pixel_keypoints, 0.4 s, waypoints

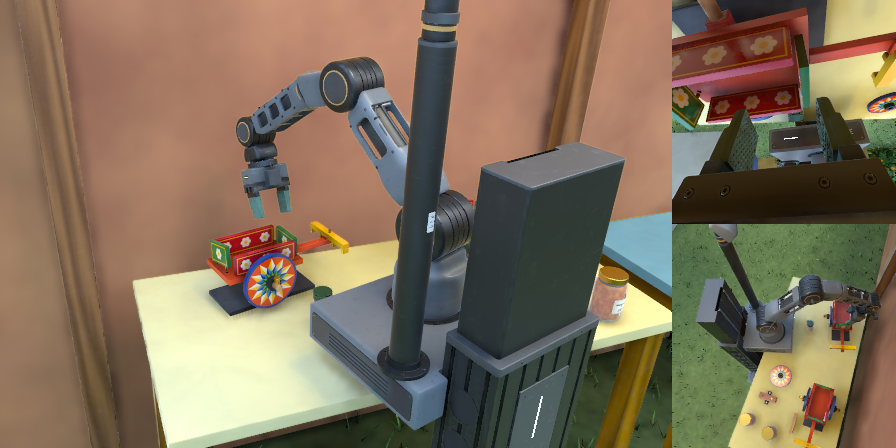R -150 -32 1503, 19 98 9, 82 -21 53, 60. Base. Camera 1585, 4 -90 -44

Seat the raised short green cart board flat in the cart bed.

R370431429360515440393505442 B500500500
